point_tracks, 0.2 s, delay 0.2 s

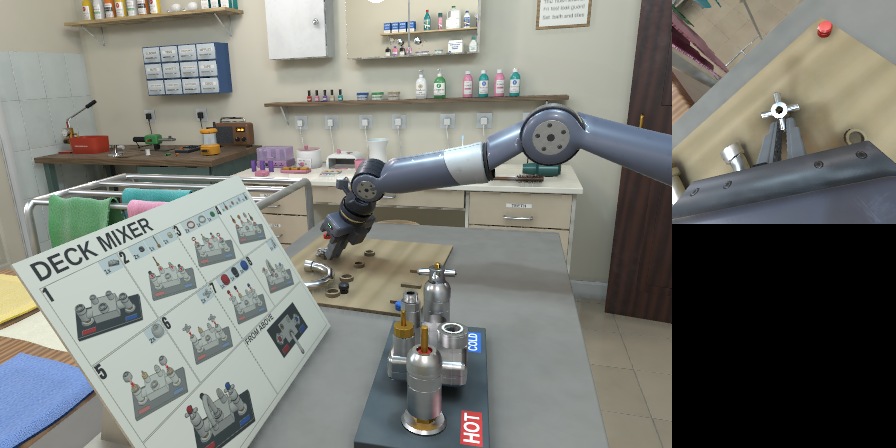R -6 65 1149, -34 68 65, 75 -22 62, 10. Base. Camera 416, -4 -96 -28
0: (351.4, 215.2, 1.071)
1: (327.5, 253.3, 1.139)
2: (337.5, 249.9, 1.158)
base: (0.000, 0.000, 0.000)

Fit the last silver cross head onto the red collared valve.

0: (356.7, 192.1, 1.020)
1: (332.1, 233.4, 1.089)
2: (338.7, 231.2, 1.102)
